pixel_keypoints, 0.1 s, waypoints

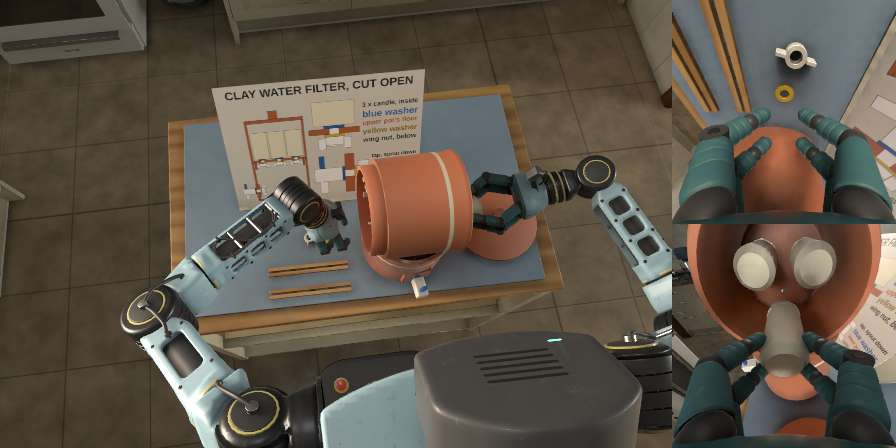R 265 -29 976, -94 26 21, -14 -89 44, 35, tips 19 -25 130, 19 26 131, -19 24 130, -19 -23 130. L 1 19 1100, 32 27 91, -12 -94 32, 28, tips 19 22 131, 19 -22 131, -19 -22 131, -19 21 131. Base. Camera 1941, 0 -32 -95

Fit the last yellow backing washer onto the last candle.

R698451500638490503632463496t499523492i502465483m502466484r502533484 L481489503499495504502530502t500500500i500500500m500500500r500500500 B500500500
